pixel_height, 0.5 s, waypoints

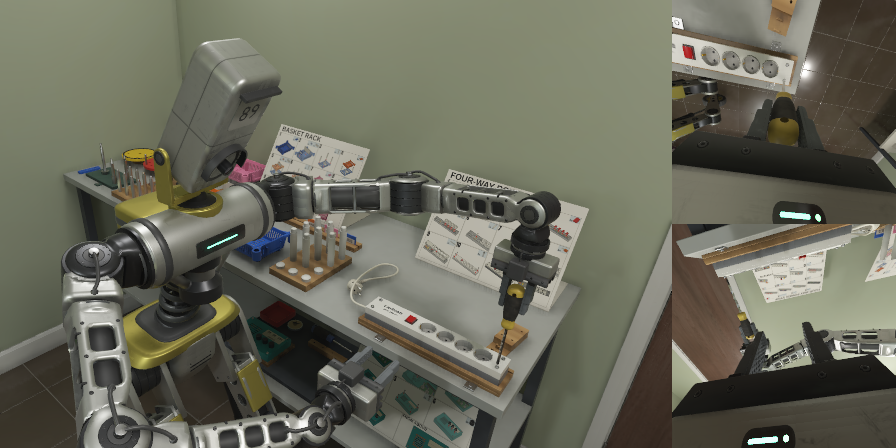R 119 647 720, 62 0 78, -78 1 62, 50. L 390 571 818, 0 100 0, 77 0 -64, 33. Base. Camera 793, 2 45 89, 100 -5 0

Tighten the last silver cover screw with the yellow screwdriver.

R379359146500500500500 L511305216500434499490 B500500500
